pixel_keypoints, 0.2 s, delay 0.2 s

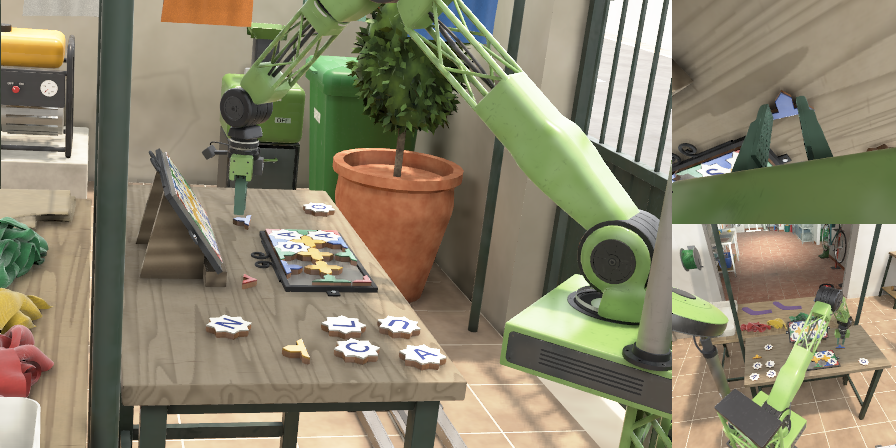R -217 -26 2319, -9 95 29, 0 -29 96, 32. Base. Camera 699, 9 -95 -29

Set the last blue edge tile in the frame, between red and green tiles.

R406419503
